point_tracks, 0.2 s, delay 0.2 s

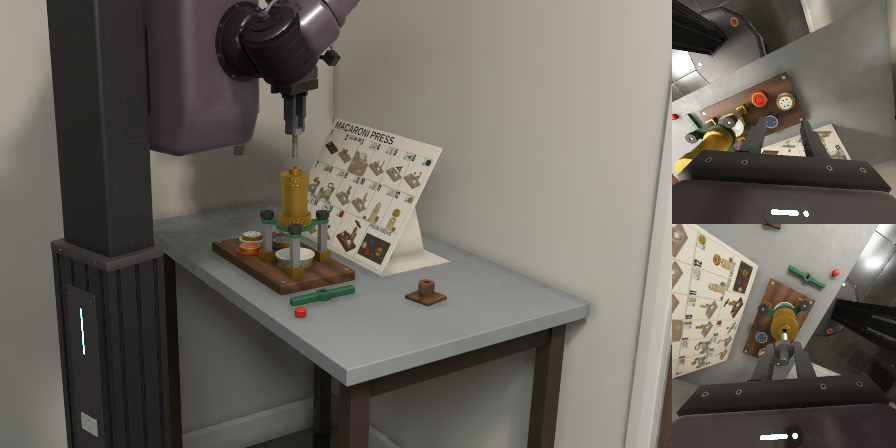R -82 -194 1731, -1 96 29, -46 25 -85, 26. L -214 -171 1901, -2 96 28, -7 -28 96, 47. Base. Camera 630, 2 -96 -29
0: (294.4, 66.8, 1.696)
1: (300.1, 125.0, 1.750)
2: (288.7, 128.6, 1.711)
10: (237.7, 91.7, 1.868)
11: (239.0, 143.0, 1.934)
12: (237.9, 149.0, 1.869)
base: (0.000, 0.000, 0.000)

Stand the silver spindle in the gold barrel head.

0: (294.8, 72.2, 1.698)
1: (296.8, 131.2, 1.742)
2: (291.9, 132.8, 1.725)
10: (237.6, 91.7, 1.868)
11: (238.9, 143.0, 1.934)
12: (237.8, 149.0, 1.869)
